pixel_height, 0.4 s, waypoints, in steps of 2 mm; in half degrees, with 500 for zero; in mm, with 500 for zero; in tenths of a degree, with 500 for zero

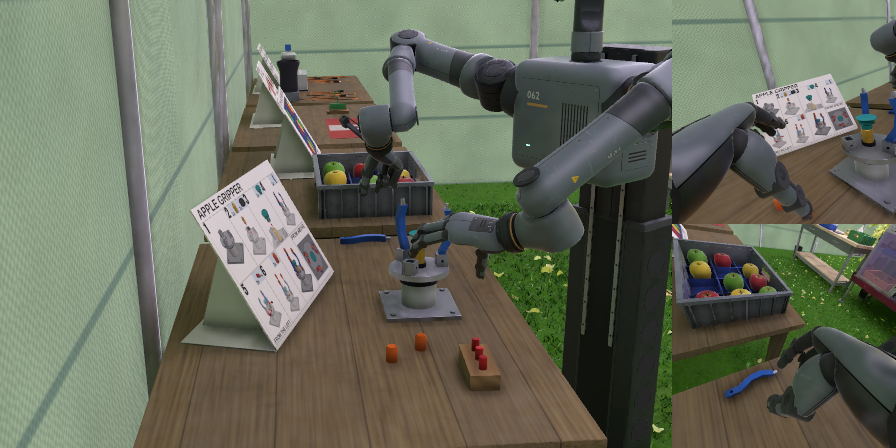R 80 505 1927, -32 93 15, 69 12 71, 24, tips 17 18 123, 26 74 125, 6 44 74, -13 41 66. L 189 469 1328, -28 79 55, 87 45 -20, 96, tips 17 13 122, 29 -106 123, 6 -107 125, -18 -107 121. Base. Camera 1510, -1 29 96, 100 2 0

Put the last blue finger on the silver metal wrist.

R371197488497473495501t500500500i501500500m500500500r500500500 L450255520500500500500t500500500
